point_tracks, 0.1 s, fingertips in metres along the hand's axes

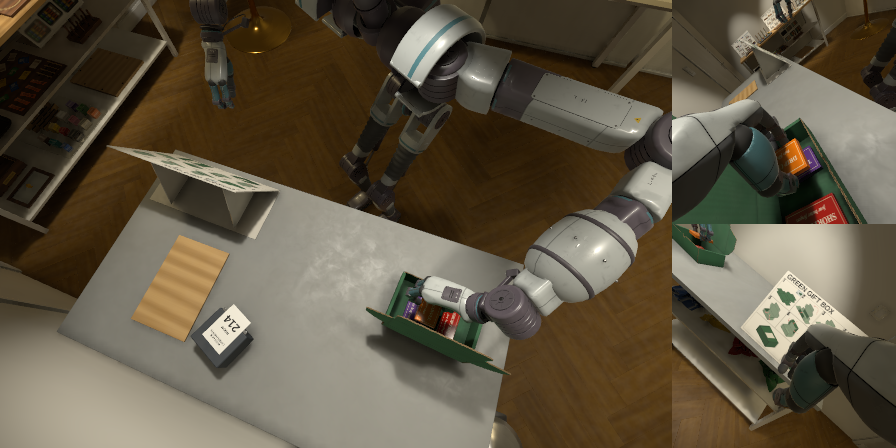R -350 -417 1123, 4 46 89, -12 88 -45, 28, tips 22 34 153, 30 82 155, 6 82 155. L 254 204 906, 0 42 91, 90 40 -18, 50, tips 21 -17 153, 30 -87 155, 6 -88 154. Base. Camera 1893, -5 -38 -93
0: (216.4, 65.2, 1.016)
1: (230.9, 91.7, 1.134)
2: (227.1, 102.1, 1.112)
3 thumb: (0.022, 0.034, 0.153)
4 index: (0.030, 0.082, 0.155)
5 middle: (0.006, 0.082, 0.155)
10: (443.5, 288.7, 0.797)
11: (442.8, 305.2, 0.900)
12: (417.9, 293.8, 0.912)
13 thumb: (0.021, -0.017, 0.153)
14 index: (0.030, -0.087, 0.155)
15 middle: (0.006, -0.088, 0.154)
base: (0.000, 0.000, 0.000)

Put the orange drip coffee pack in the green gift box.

0: (216.3, 65.6, 1.016)
1: (230.8, 92.1, 1.134)
2: (227.0, 102.5, 1.112)
10: (434.2, 296.7, 0.830)
11: (432.0, 310.5, 0.935)
12: (413.2, 301.7, 0.944)
13 thumb: (0.023, -0.037, 0.151)
14 index: (0.029, -0.074, 0.152)
15 middle: (0.006, -0.081, 0.152)
